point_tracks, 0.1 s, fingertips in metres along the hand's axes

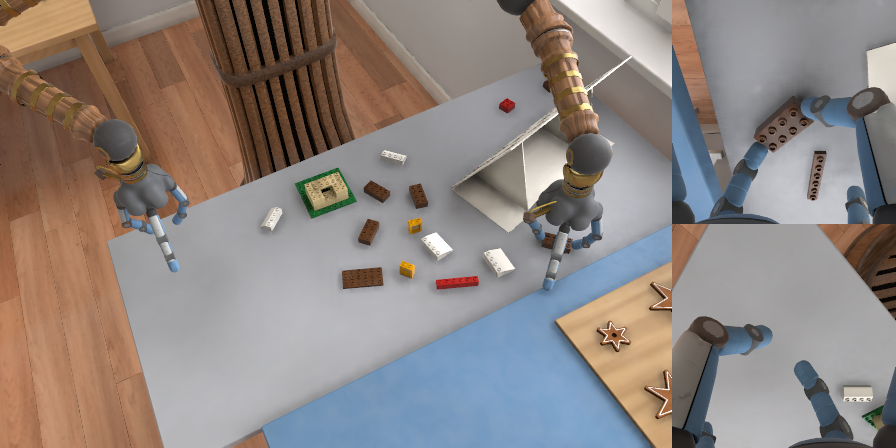R -411 -2 1382, 10 58 81, 92 -36 15, 41, tips 0 -30 179, 146 0 157, 0 30 179, -146 0 157. L 521 34 1366, 9 60 79, -92 -25 29, 60, tips 0 38 179, 148 2 155, 0 -41 179, -133 0 168. Base. Camera 1197, -9 -58 -81
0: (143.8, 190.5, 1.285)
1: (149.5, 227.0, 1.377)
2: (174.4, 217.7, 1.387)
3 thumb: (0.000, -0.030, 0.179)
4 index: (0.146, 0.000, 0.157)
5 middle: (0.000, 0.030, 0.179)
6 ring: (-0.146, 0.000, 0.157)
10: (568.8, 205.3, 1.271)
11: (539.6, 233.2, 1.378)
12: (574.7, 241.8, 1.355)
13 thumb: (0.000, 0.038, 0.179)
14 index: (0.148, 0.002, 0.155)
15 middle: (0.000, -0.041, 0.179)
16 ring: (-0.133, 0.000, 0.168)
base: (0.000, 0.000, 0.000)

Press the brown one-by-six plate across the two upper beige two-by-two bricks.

0: (143.9, 190.6, 1.285)
1: (149.6, 227.1, 1.377)
2: (174.5, 217.8, 1.387)
4 index: (0.147, 0.000, 0.156)
5 middle: (0.000, 0.031, 0.179)
6 ring: (-0.147, 0.000, 0.157)
10: (568.8, 206.3, 1.272)
11: (543.0, 233.9, 1.378)
12: (571.7, 240.8, 1.360)
13 thumb: (0.000, 0.035, 0.178)
14 index: (0.143, 0.001, 0.160)
15 middle: (0.000, -0.037, 0.177)
16 ring: (-0.131, 0.000, 0.168)
